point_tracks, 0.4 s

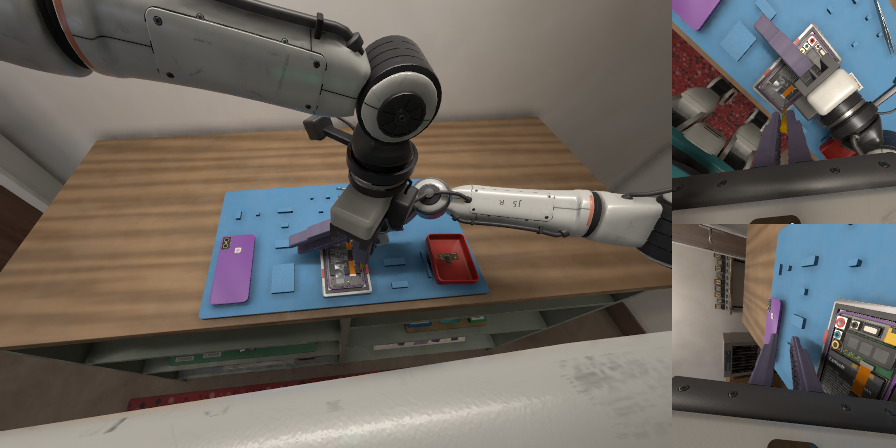R -73 40 511, -90 32 32, 44 49 75, 20. L 46 45 414, 0 58 81, 51 -70 50, 10. Base. Head -8 54. Camera 495, 0 -58 -81
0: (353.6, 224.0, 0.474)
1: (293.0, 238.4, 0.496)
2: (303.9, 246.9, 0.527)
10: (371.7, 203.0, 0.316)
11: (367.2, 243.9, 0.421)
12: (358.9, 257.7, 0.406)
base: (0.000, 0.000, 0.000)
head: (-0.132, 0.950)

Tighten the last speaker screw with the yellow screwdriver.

0: (353.6, 223.9, 0.474)
1: (293.0, 238.3, 0.496)
2: (303.9, 246.9, 0.527)
10: (370.5, 202.1, 0.319)
11: (368.5, 249.3, 0.417)
12: (356.4, 250.4, 0.416)
head: (-0.134, 0.949)
